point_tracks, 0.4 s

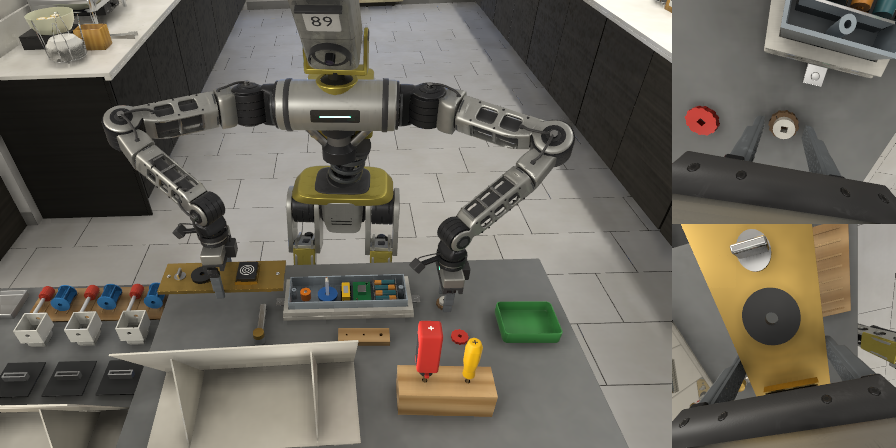R -273 130 1219, 4 78 62, 0 -62 78, 97. L 270 184 1239, 3 78 63, 0 -63 78, 50. Base. Camera 948, -3 -78 -62
0: (213.8, 238.9, 1.144)
1: (218.7, 294.1, 1.173)
2: (226.9, 260.2, 1.265)
10: (449.6, 262.0, 1.164)
11: (441.9, 287.0, 1.267)
12: (446.7, 308.1, 1.212)
base: (0.000, 0.000, 0.000)

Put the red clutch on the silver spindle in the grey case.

0: (213.7, 238.3, 1.144)
1: (219.0, 292.0, 1.176)
2: (226.5, 261.0, 1.260)
10: (460.4, 269.6, 1.101)
11: (451.2, 294.6, 1.205)
12: (457.0, 318.6, 1.147)
